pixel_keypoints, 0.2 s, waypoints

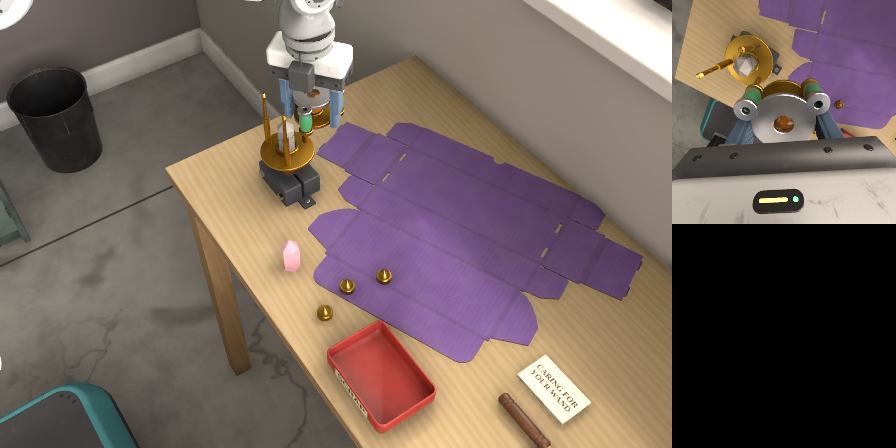R -35 -165 1035, 1 62 78, 95 24 -20, 61. Camera 926, -1 -62 -78

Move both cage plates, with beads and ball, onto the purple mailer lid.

R490286515471366517512391511
